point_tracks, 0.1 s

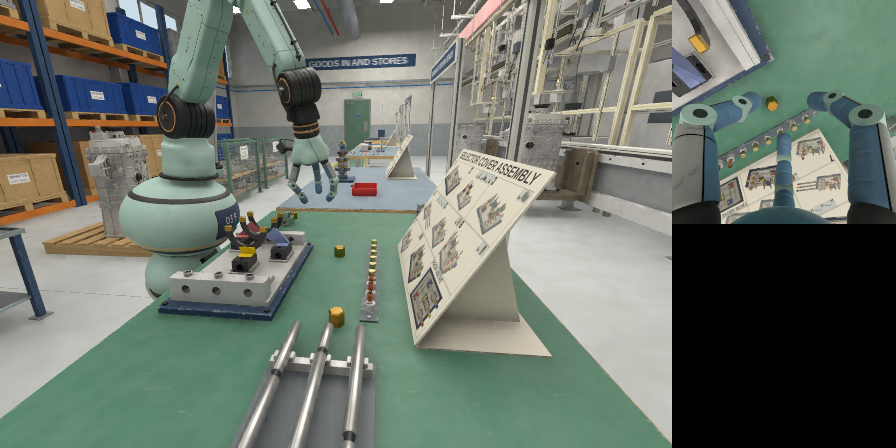R -48 -76 797, 12 86 49, 88 -32 35, 54, tips 0 -35 147, 30 18 147, -30 18 147. Base. Camera 1120, -2 -96 -29
0: (308.4, 146.8, 0.738)
1: (302.9, 197.5, 0.784)
2: (329.1, 189.0, 0.810)
3: (0.000, -0.035, 0.147)
4: (0.030, 0.018, 0.147)
5: (-0.030, 0.018, 0.147)
base: (0.000, 0.000, 0.000)

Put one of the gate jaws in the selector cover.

0: (328.9, 149.2, 0.790)
1: (323.8, 197.3, 0.831)
2: (347.6, 188.9, 0.858)
4: (0.031, 0.018, 0.147)
